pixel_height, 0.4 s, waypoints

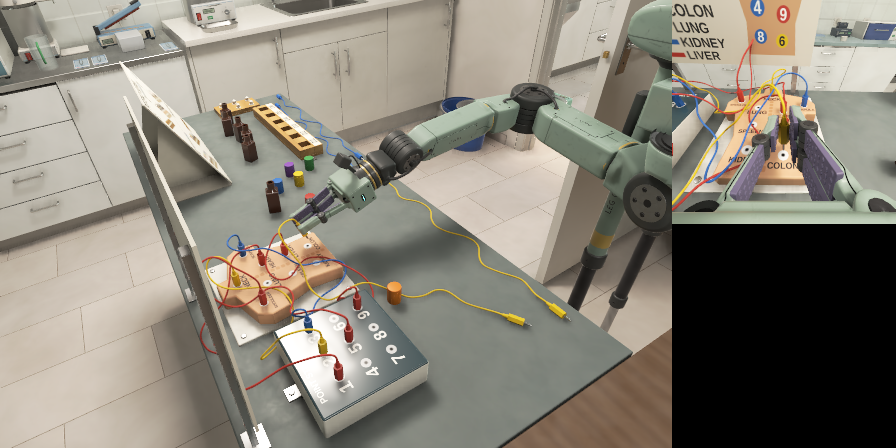R -98 514 687, -83 35 -45, -48 -2 88, 13. Base. Camera 611, -4 60 80, 100 7 0

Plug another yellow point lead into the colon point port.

R303227085500500500498 B500500500
